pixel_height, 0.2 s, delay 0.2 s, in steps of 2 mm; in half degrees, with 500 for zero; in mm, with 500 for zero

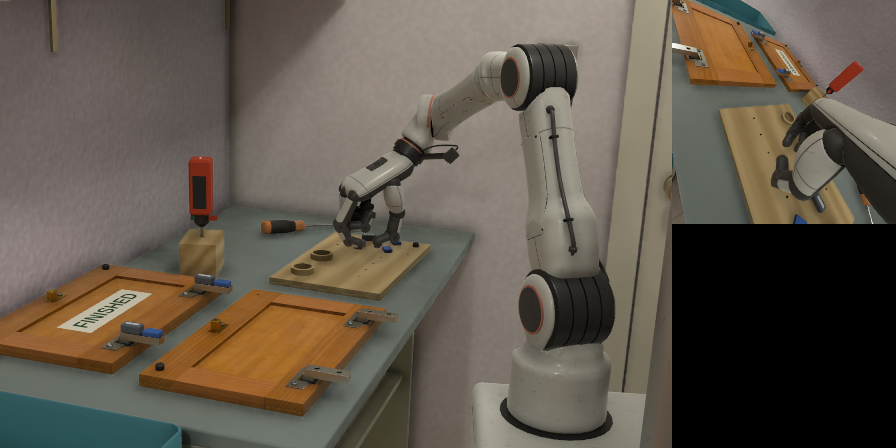R 77 539 1798, -3 100 -2, -95 -4 -32, 7, tips 24 46 154, 25 87 157, 8 62 105, -14 57 94, -30 55 85. Camera 1391, 1 26 96, 100 -3 0

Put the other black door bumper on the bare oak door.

R391236425502503497501t500500500i500499500m500500500r500500500l500500500
